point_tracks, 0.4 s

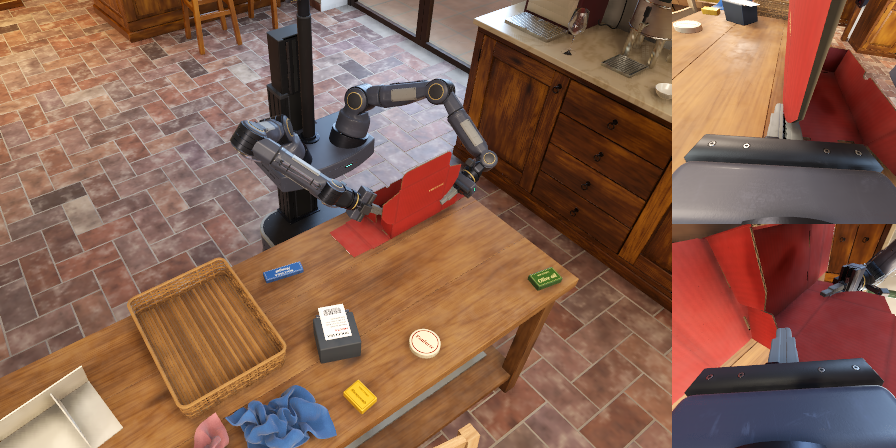R 161 -42 1836, 79 28 54, 49 -81 -31, 0. L 384 -88 1920, -76 64 -11, -59 -59 55, 3. Base. Camera 2112, 0 -71 -71
0: (354.5, 200.6, 1.771)
1: (379.8, 213.3, 1.839)
2: (382.8, 208.6, 1.833)
10: (464.9, 177.9, 1.934)
11: (438.7, 197.1, 1.927)
12: (443.0, 200.6, 1.914)
base: (0.000, 0.000, 0.000)

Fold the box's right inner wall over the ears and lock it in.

0: (330.2, 209.0, 1.718)
1: (350.8, 221.3, 1.808)
2: (354.2, 216.6, 1.804)
10: (465.0, 178.0, 1.934)
11: (439.0, 197.4, 1.926)
12: (442.9, 200.6, 1.915)
